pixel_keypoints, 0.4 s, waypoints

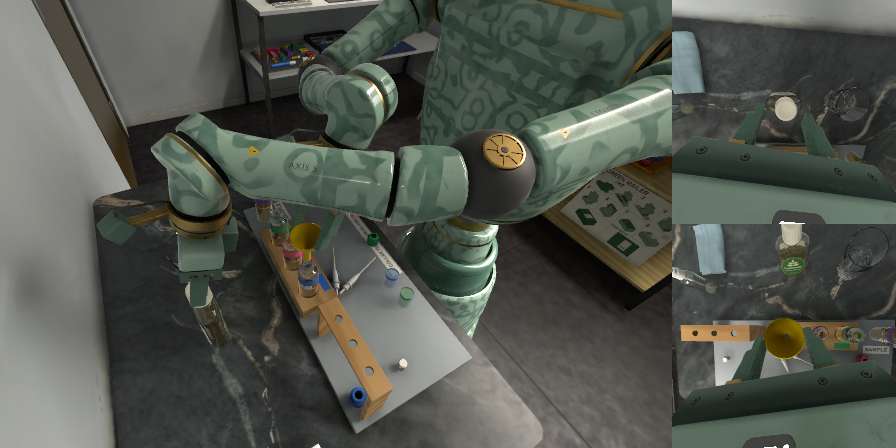R -42 11 526, -36 80 48, -66 -58 48, 53. L -200 81 477, -30 70 65, -32 -71 62, 52. Base. Camera 607, 6 -67 -74

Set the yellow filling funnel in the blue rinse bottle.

R501433552486546547461509540 L363493501 B500500500
